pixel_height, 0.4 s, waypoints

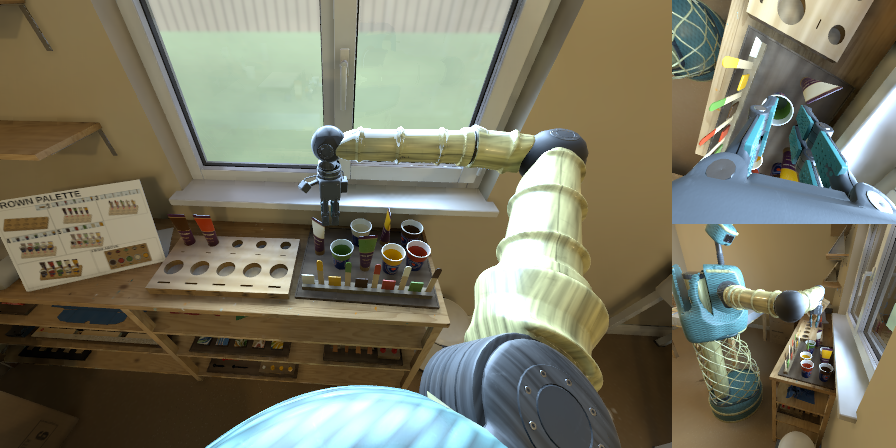R -19 506 598, 0 100 0, -10 0 100, 28. Base. Head -37 42. Camera 741, 0 67 74, 100 0 0

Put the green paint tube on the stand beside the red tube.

R367225212499498499500 B500500500
